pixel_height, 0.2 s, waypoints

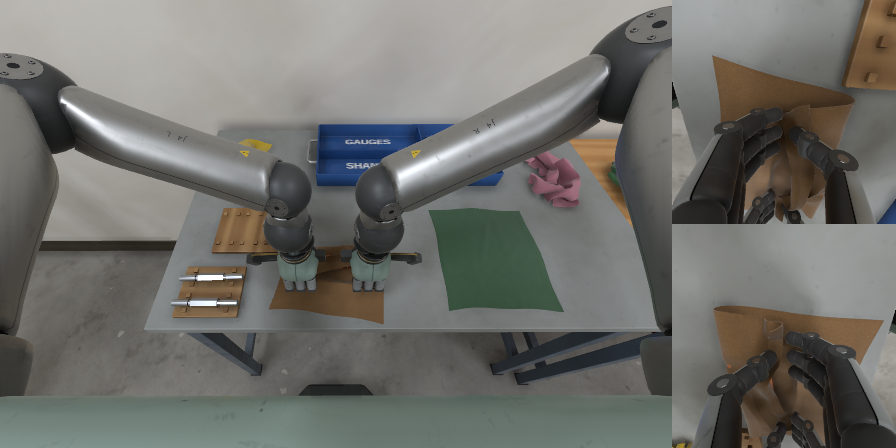R 67 597 285, 0 99 14, 1 14 -99, 10, tips 0 -17 146, 23 11 146, 0 10 146, -23 11 146. L -73 598 284, 0 99 14, -1 -14 99, 7, tips 0 15 145, 23 -10 147, 0 -10 146, -23 -11 147. Base. Head 0 54. Camera 624, 0 81 58, 100 0 0

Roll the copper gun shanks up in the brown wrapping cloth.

R364274027500500500507t500496501i500503500m500502500r500501500 L303274027500500500505t500503500i500497500m500497500r500497500 B500500500 E499500
